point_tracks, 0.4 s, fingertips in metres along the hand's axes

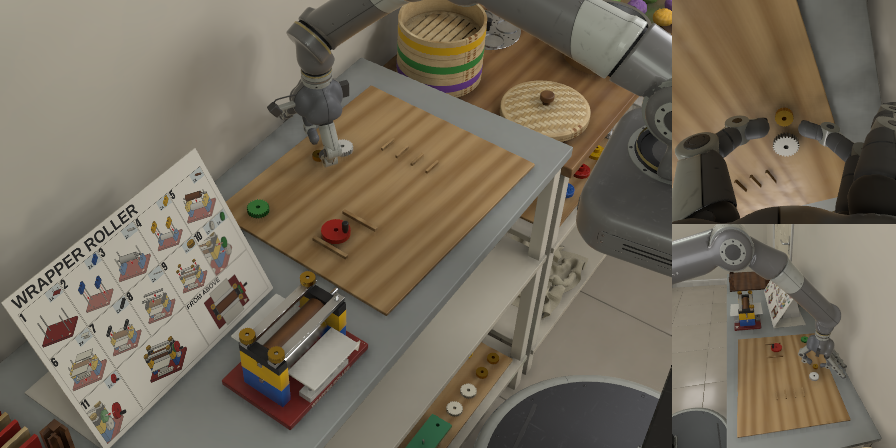R -33 -151 2057, 2 70 71, -39 -65 65, 36, tips 0 -30 158, 30 122 159, 0 28 160, -30 125 157. Base. Camera 1397, -2 -70 -71
0: (316.7, 101.9, 1.972)
1: (323.9, 156.7, 2.039)
2: (313.6, 140.2, 2.075)
3 thumb: (0.000, -0.030, 0.158)
4 index: (0.030, 0.122, 0.159)
5 middle: (0.000, 0.028, 0.160)
6 ring: (-0.030, 0.125, 0.157)
base: (0.000, 0.000, 0.000)

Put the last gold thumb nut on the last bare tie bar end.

0: (317.1, 111.2, 1.989)
1: (324.2, 165.4, 2.056)
2: (313.8, 148.6, 2.093)
4 index: (0.030, 0.125, 0.157)
5 middle: (0.000, 0.029, 0.160)
